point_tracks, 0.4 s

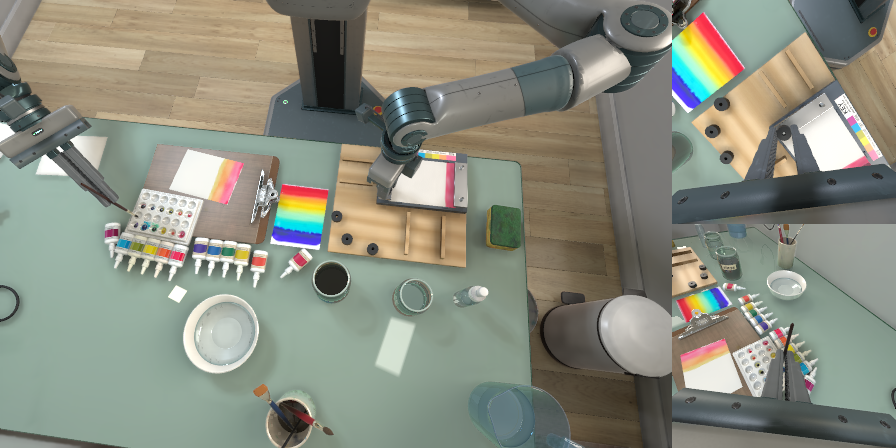R -450 -52 686, 43 74 52, -78 59 -19, 5. L 114 -81 778, 1 32 95, 57 -78 26, 24. Base. Camera 770, -1 -32 -95
0: (55.8, 145.0, 0.624)
1: (112.9, 193.3, 0.689)
2: (101.6, 200.5, 0.684)
10: (393.8, 160.9, 0.665)
11: (391.1, 179.6, 0.784)
12: (380.6, 194.6, 0.773)
base: (0.000, 0.000, 0.000)

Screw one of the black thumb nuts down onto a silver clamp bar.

0: (55.7, 145.1, 0.624)
1: (111.8, 194.0, 0.688)
2: (102.6, 199.8, 0.684)
10: (394.1, 161.1, 0.665)
11: (394.5, 188.5, 0.778)
12: (377.5, 186.1, 0.780)
